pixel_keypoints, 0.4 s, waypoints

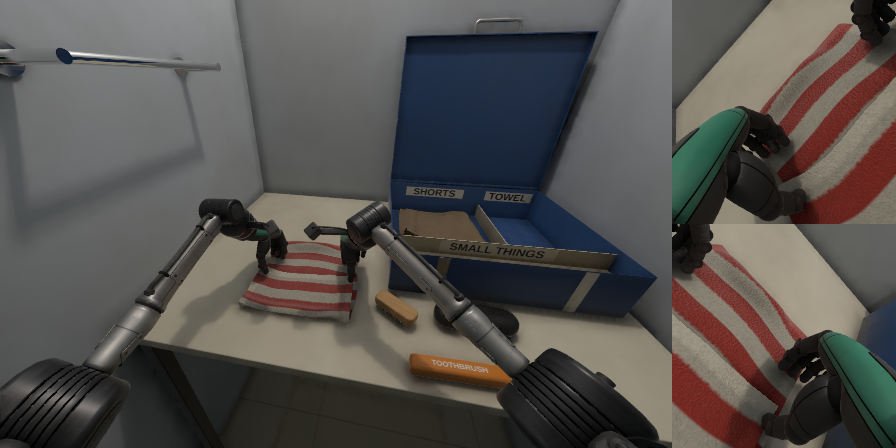R 32 112 633, 0 86 51, -10 -50 86, 52, tips 15 13 124, 21 81 126, 4 80 125, -13 81 121, -28 82 109. L -165 100 659, 1 87 50, -40 46 -79, 52, tips 15 -13 124, 21 -80 125, 4 -80 125, -12 -81 121, -27 -82 109. Base. Head 0 15. Camera 444, 0 -86 -50

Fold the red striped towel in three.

R514492543515566536511538542t500500500i500501500m500500500r500500500l500500500 L435485542433554540448531537t500500500i500500500m499501501r500500500l500500500 B500500500
